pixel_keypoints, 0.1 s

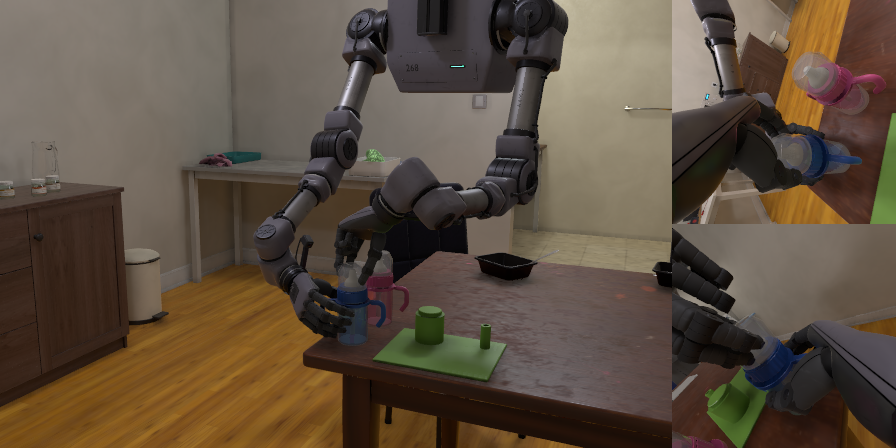R 28 169 1270, 91 38 -16, -25 19 -95, 53, tips 16 14 124, 24 81 126, 5 82 125, -14 80 122, -34 75 109. L 34 96 1258, -32 95 -1, 50 16 -85, 50, tips 14 -12 124, 23 -76 125, 5 -77 126, -12 -43 56, -28 -40 51. Base. Camera 475, 0 -98 -19

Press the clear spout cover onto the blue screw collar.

R459591500516620495510635505t500499500i500501500m500501500r500501500l500500500 L536486500527580498507566502t500500500i500500500m500499500r500500500l500500500 B500500500
